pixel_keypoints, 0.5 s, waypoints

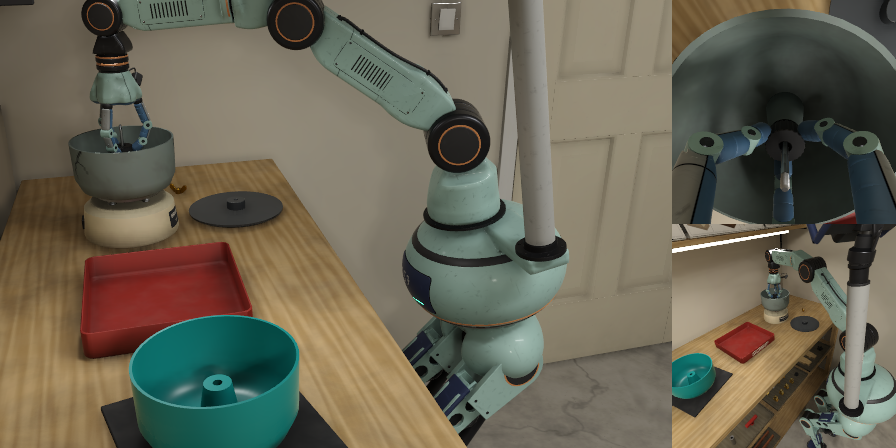R -420 -152 1420, 0 92 38, 75 26 -61, 29, tips 0 -22 146, 21 11 146, -19 10 146. Base. Camera 585, 0 -92 -38

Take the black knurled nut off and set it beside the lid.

R281290499280380491296381508t500515493i481489490m521494489 B500500500
